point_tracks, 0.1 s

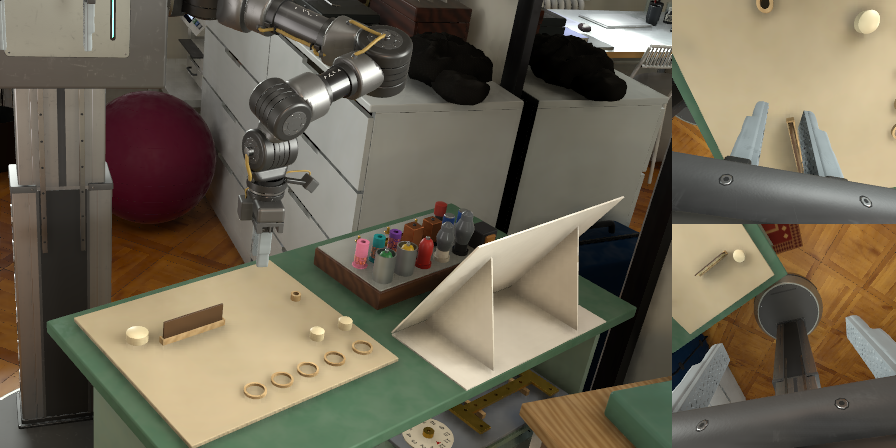R -433 -272 1321, -12 88 46, -93 5 -36, 110. L -135 54 1586, -12 88 46, 26 47 -84, 30. Base. Camera 925, 12 -88 -46
0: (42.3, -41.8, 1.266)
1: (89.6, 41.0, 1.344)
2: (-2.0, 39.3, 1.298)
10: (264.8, 193.4, 1.531)
11: (262.0, 260.6, 1.565)
12: (256.7, 246.5, 1.607)
base: (0.000, 0.000, 0.000)

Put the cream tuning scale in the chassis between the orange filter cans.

0: (42.2, -41.9, 1.266)
1: (89.5, 40.8, 1.344)
2: (-2.1, 39.2, 1.298)
10: (236.6, 201.1, 1.497)
11: (238.0, 269.2, 1.534)
12: (226.1, 255.2, 1.571)
